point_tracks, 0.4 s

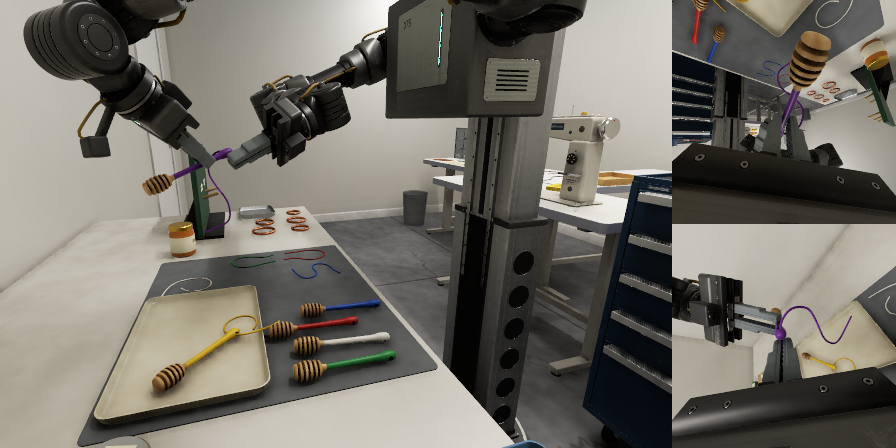R -163 -107 586, -71 55 -43, -15 48 86, 1. L -210 -105 561, 34 45 83, -74 -42 53, 9. Base. Camera 332, -1 -96 -28
0: (291.7, 126.5, 0.637)
1: (235.1, 154.0, 0.576)
2: (236.3, 162.3, 0.595)
10: (141.4, 100.8, 0.461)
11: (197.0, 153.6, 0.568)
12: (206.8, 159.4, 0.553)
base: (0.000, 0.000, 0.000)

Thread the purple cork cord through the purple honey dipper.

0: (305.1, 138.1, 0.628)
1: (249.1, 167.6, 0.568)
2: (249.8, 175.2, 0.585)
10: (141.4, 100.8, 0.461)
11: (198.5, 154.4, 0.566)
12: (205.3, 158.5, 0.555)
